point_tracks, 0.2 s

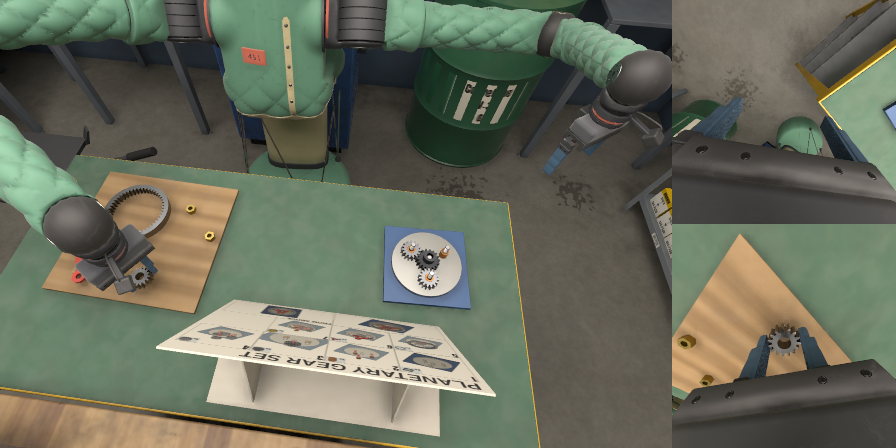R -393 106 742, -2 50 87, -64 66 -39, 41. L 511 -143 807, -2 50 87, -88 40 -25, 110. Camera 746, 2 -50 -86
0: (108.7, 249.8, 0.638)
1: (152.0, 265.2, 0.754)
2: (126.3, 286.8, 0.730)
10: (604.7, 116.2, 0.703)
11: (547.1, 168.2, 0.791)
12: (590.4, 147.1, 0.823)

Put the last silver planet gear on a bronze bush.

0: (99.3, 238.6, 0.604)
1: (144.0, 258.3, 0.718)
2: (121.2, 277.2, 0.698)
10: (604.8, 115.9, 0.703)
11: (547.1, 167.9, 0.791)
12: (590.4, 146.8, 0.823)
